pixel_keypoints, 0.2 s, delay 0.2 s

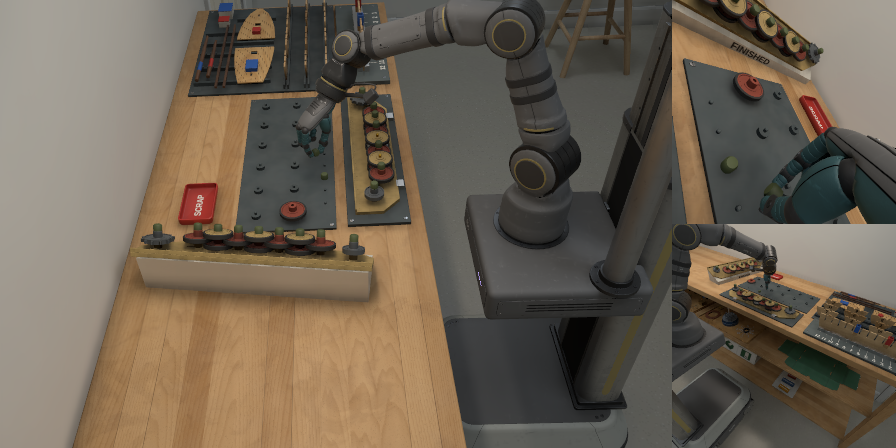R -42 -150 1351, 4 73 68, -84 40 -38, 3, tips 13 28 104, 13 50 105, 5 37 58. Base. Camera 1673, -4 -73 -68

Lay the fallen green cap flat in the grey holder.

R467305519475378516467381520t501506498i500495499m500500500 B500500500
